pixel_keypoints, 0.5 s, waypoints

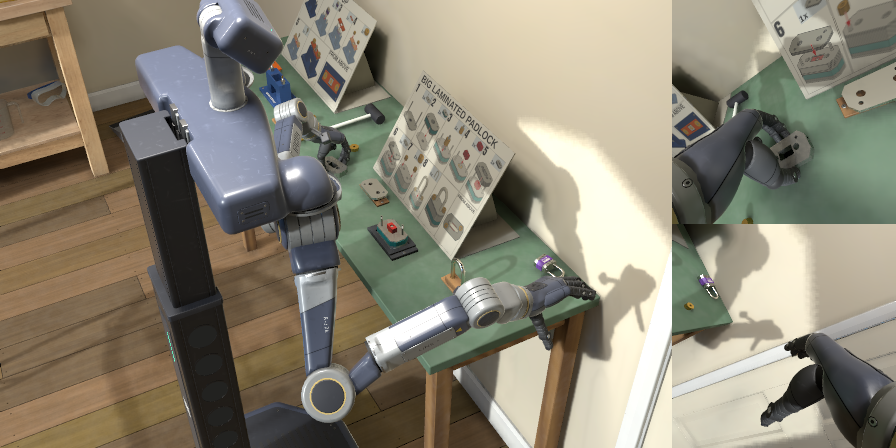R 430 179 1562, 61 64 47, 57 -77 29, 96, tips 15 -12 123, 21 106 124, 4 106 125, -13 107 122, -28 104 102. L -6 -163 2261, 5 76 64, -77 44 -47, 47, tips 15 -14 125, 24 -77 125, 6 -76 126, -10 -40 66, -21 -39 60. Base. Camera 1346, -5 -76 -64

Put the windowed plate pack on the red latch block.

R693582500t500500500r500500500 L494355500490415502503404498t502468492i499514498m499515496r500500495l501499496 B500500500
